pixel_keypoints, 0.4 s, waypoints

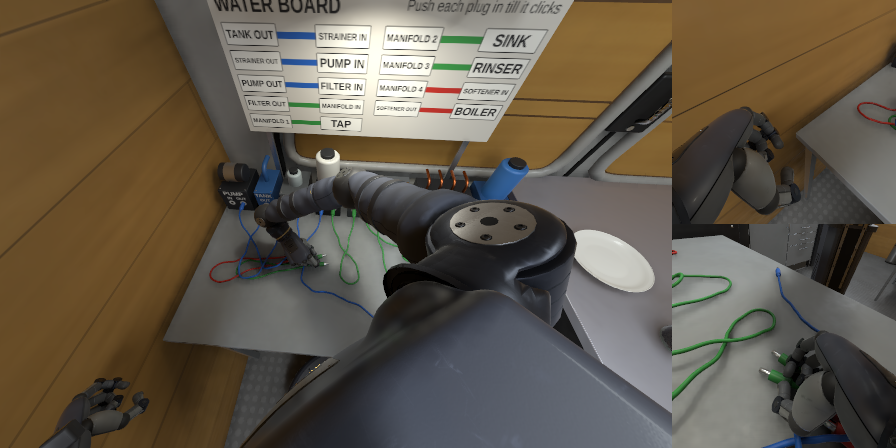R -68 114 779, 47 36 81, 39 74 -55, 0, tips 18 38 105, 20 58 103, 6 44 67, -10 41 60, -21 41 54. L -394 326 444, 21 14 97, 90 35 -25, 14, tips 17 -27 106, 17 -67 108, 7 -43 75, -10 -40 66, -22 -39 59. Base. Head -43 54. Camera 703, 0 -59 -81

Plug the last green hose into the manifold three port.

R460530500479542504481553496t499495502i498505504m500499504r500500501l501499503 L215810504306747505297737501t500500500i500501500m500500500r500500500l500500500 B500500500 E501500
